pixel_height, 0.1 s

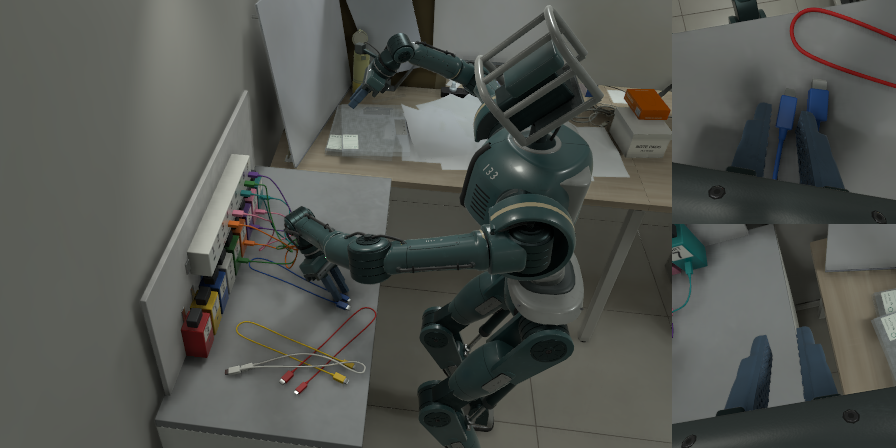R 68 915 1603, -57 82 8, 13 -1 99, 22. L 30 1158 1086, 48 82 -32, -55 0 -83, 22. Base. Camera 1175, 1 65 76, 100 -2 0

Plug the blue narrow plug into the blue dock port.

R353100260 L341292016500500500500 B500500500
